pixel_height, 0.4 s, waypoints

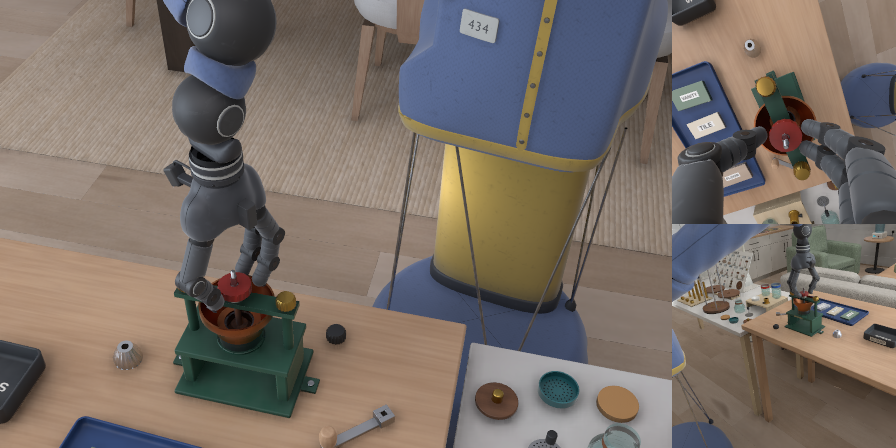R -134 735 709, 1 100 0, 64 0 77, 43, tips 0 -34 176, 15 32 178, -15 32 178. Camera 925, 0 67 74, 100 0 0

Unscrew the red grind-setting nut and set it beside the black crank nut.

R232280189501591500499t500500500i500500500m500500500
